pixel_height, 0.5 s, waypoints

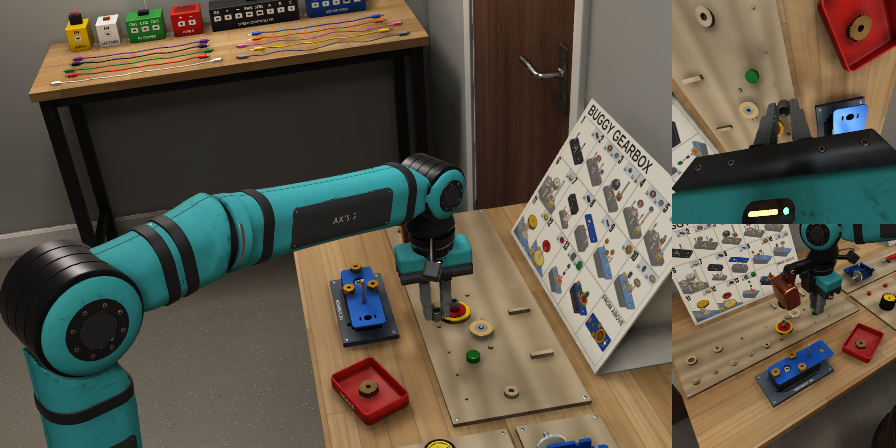R 75 838 1068, 1 100 -1, -99 1 -13, 17. Camera 928, -5 53 85, 99 10 0

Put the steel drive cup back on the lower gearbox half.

R368253124501501500483
